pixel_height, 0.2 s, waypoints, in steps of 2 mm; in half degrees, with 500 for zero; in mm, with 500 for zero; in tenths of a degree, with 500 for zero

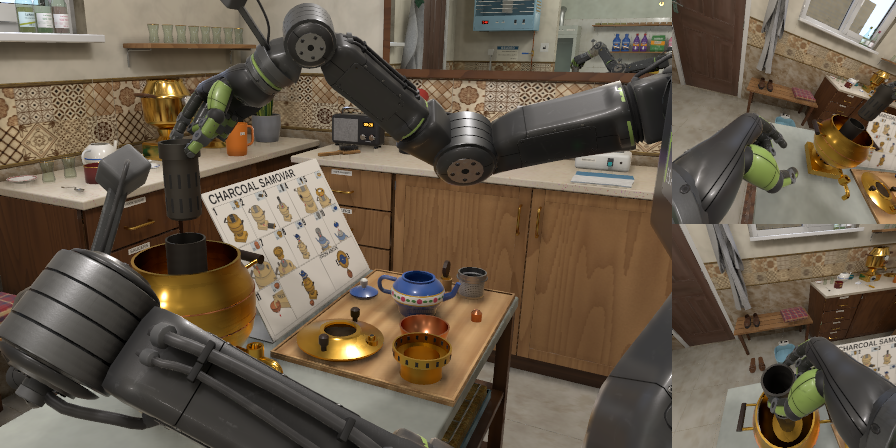R -206 124 801, -52 77 -37, -57 0 82, 32, tips 15 15 124, 15 78 125, 6 45 63, -10 42 56, -22 42 51. L -198 242 479, 19 58 80, 97 0 -23, 20, tips 15 -22 124, 15 -71 125, 6 -43 74, -10 -40 66, -21 -39 59. Base. Camera 1279, 0 28 96, 100 0 0

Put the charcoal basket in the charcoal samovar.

R182157568500500501485t502521497i502479496m500500500r501500500l501499501 L113329519500500500499t500500500i500500500m500500499r500500500l500500499 B500500500
